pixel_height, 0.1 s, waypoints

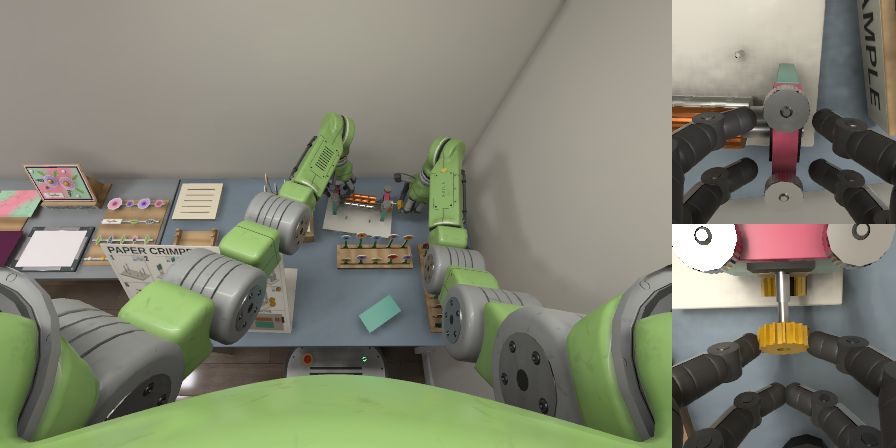R 233 776 479, -16 99 2, 16 0 99, 25, tips 18 -20 146, 18 21 146, -18 7 146, -18 -6 146. L 2 746 518, 1 100 0, -99 1 16, 34, tips 19 25 146, 18 -25 146, -18 -25 146, -18 25 147. Base. Head 0 62. Camera 850, 0 88 47, 100 0 0

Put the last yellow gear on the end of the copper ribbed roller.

R404205068501499500484t500504499i500496499m500496498r500505498 L336189103500499501499t500500501i500499499m500500500r500500500 B500500500 E501499
